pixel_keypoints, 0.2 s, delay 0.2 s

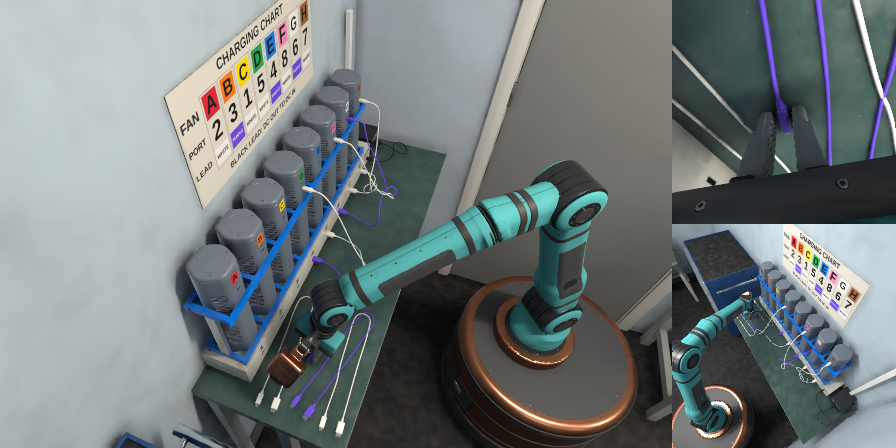R -63 332 1086, -24 71 66, 82 51 -25, 17. Camera 1833, 0 -66 -75

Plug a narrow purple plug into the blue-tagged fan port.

R485654501468685502481701500
